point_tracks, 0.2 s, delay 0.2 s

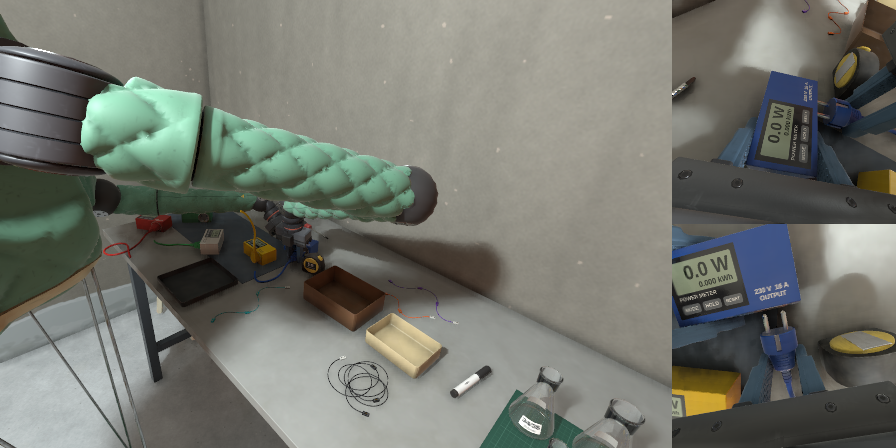R -140 114 1230, -2 84 54, 90 25 -36, 28. L -143 72 1319, 64 77 -2, -44 34 -83, 60. Base. Camera 674, 7 -90 -44
0: (292.3, 226.9, 1.166)
1: (287.8, 254.4, 1.239)
2: (299.8, 258.4, 1.222)
10: (275.1, 217.4, 1.322)
11: (290.0, 247.1, 1.286)
12: (301.6, 238.6, 1.352)
base: (0.000, 0.000, 0.000)

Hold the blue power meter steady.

0: (296.5, 224.1, 1.184)
1: (294.2, 253.6, 1.247)
2: (299.3, 255.2, 1.240)
10: (275.1, 217.3, 1.322)
11: (290.7, 246.5, 1.290)
12: (300.9, 239.1, 1.348)
